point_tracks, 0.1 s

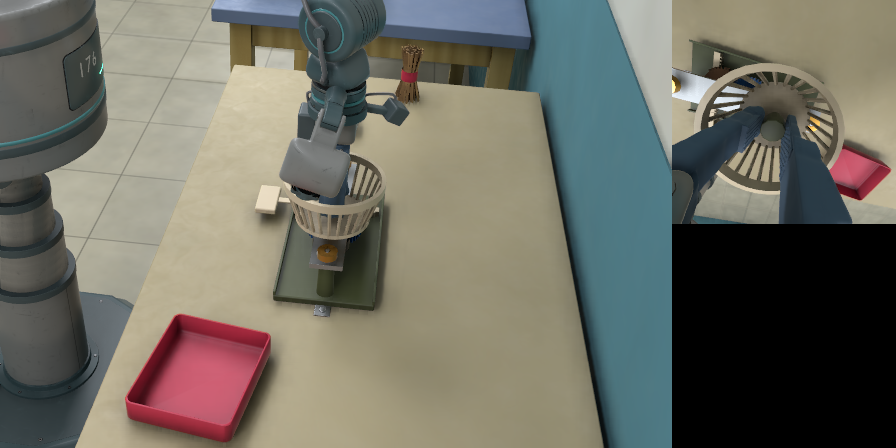R -5 -24 1118, -5 81 59, -10 58 -81, 26. Camera 771, 5 -80 -60
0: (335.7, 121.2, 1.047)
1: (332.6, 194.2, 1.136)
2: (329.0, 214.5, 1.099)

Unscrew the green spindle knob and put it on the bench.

0: (336.4, 122.1, 1.046)
1: (331.7, 199.9, 1.126)
2: (331.5, 209.1, 1.110)
